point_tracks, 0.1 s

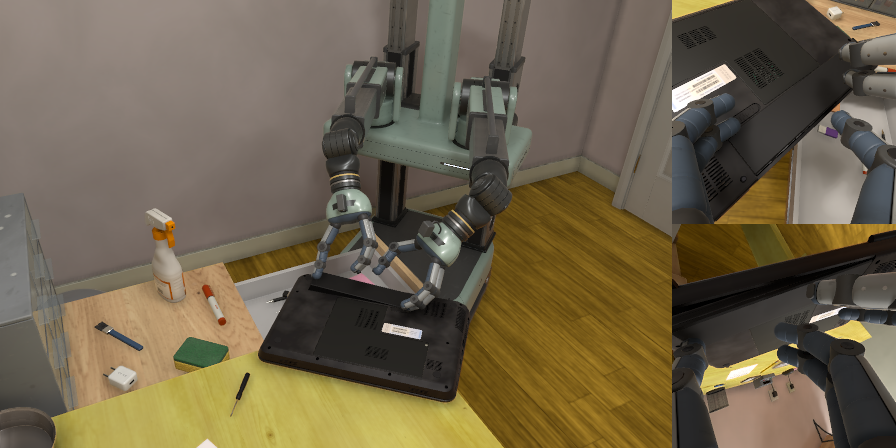R 37 80 1118, 12 97 -23, 93 -19 -31, 64, tips 0 -81 143, 12 0 143, -12 1 144. L 111 117 1109, -71 69 9, -49 -58 65, 84, tips 0 52 145, 12 -51 147, -12 -48 146. Camera 1000, 1 -84 -55
0: (347.0, 204.6, 1.145)
1: (334.1, 268.8, 1.131)
2: (375.8, 261.6, 1.104)
3: (0.000, -0.081, 0.143)
4: (0.012, 0.000, 0.143)
5: (-0.012, 0.001, 0.144)
10: (440.4, 240.8, 1.099)
11: (379.1, 267.4, 1.143)
12: (409.8, 303.4, 1.076)
13: (0.000, 0.052, 0.145)
14: (0.012, -0.051, 0.147)
15: (-0.012, -0.048, 0.146)

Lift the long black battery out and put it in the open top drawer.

0: (350.2, 202.4, 1.139)
1: (341.5, 266.5, 1.122)
2: (377.1, 259.6, 1.101)
3: (0.000, -0.065, 0.149)
4: (0.012, 0.001, 0.144)
5: (-0.012, 0.003, 0.144)
10: (435.8, 244.4, 1.104)
11: (376.2, 270.5, 1.146)
12: (400.5, 302.8, 1.090)
13: (0.000, 0.053, 0.145)
15: (-0.012, -0.010, 0.141)
